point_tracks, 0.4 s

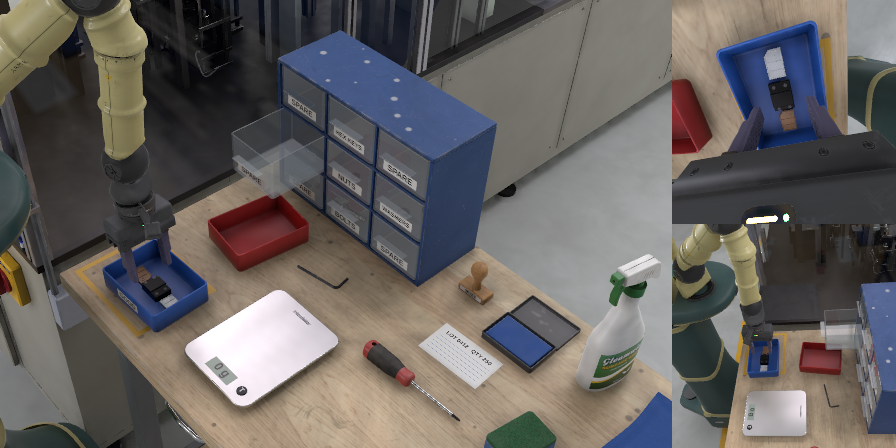R -330 74 1576, 5 80 60, -74 44 -52, 58. Camera 1197, 3 -74 -68
0: (136.1, 210.3, 1.504)
1: (166.8, 254.9, 1.596)
2: (129.7, 275.2, 1.556)

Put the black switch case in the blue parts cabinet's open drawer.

0: (140.2, 223.2, 1.522)
1: (170.4, 266.7, 1.614)
2: (133.5, 286.9, 1.574)
